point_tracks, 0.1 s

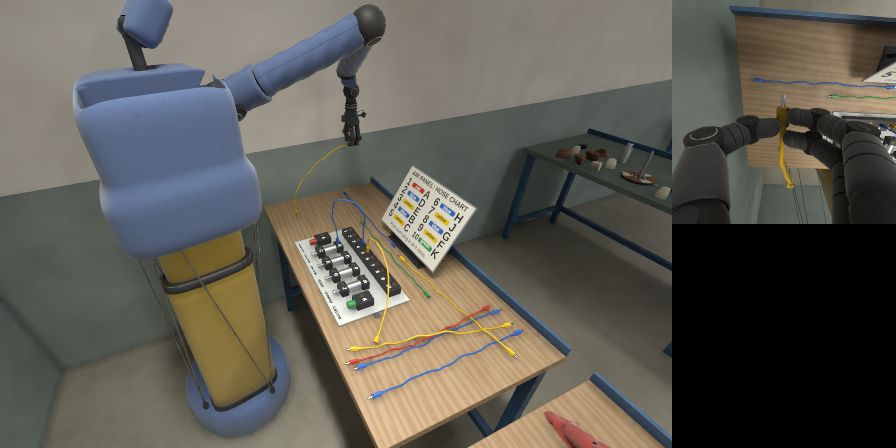R 76 -412 1730, 1 83 55, 38 50 -77, 4, tips 0 -16 159, 15 12 160, -15 9 160. Base. Camera 1847, -2 -82 -57
0: (349.9, 120.0, 1.664)
1: (348.7, 142.5, 1.740)
2: (350.7, 144.0, 1.721)
3: (0.000, -0.016, 0.159)
4: (0.015, 0.012, 0.160)
5: (-0.015, 0.009, 0.160)
base: (0.000, 0.000, 0.000)

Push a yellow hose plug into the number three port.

0: (350.1, 120.0, 1.664)
1: (349.3, 142.6, 1.739)
2: (350.9, 143.9, 1.723)
3: (0.000, -0.008, 0.154)
4: (0.015, 0.005, 0.157)
5: (-0.015, 0.003, 0.157)
